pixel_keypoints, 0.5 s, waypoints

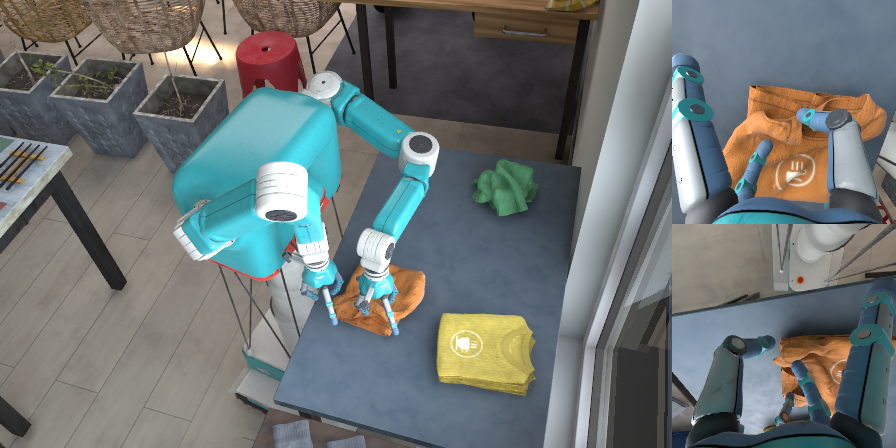R -30 174 1578, 12 66 74, 95 -29 11, 30, tips 0 -22 123, 96 0 109, 0 21 124, -97 0 108. L 101 207 1570, 5 73 68, -90 32 -28, 42, tips 0 28 123, 96 0 109, 0 -28 123, -96 0 109. Base. Camera 1369, -12 -66 -74

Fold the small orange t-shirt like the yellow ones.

R481557500479606501496598500t500500501i500500500m500500500r500500500 L539575503530630504549618502t500495500i500500500m500505500r500500500 B500500500
